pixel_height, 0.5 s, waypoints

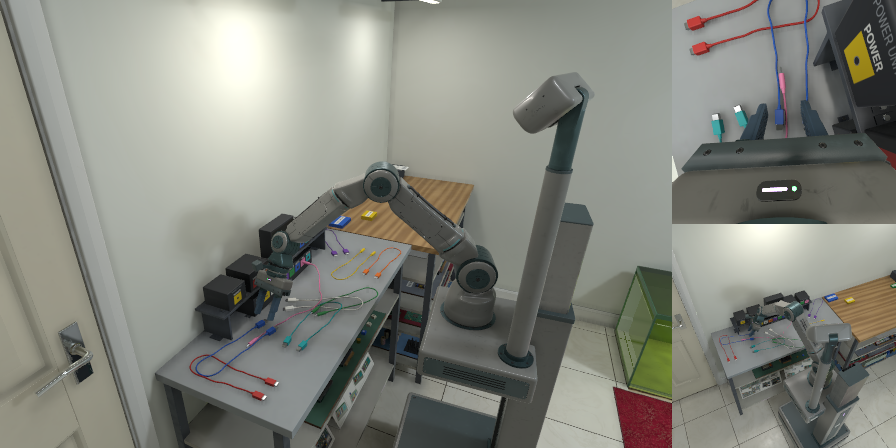R -221 773 1024, -29 87 -41, -80 1 60, 46. Base. Camera 848, 0 42 91, 100 0 0

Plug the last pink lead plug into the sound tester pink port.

R254330048500491500500 B500500500
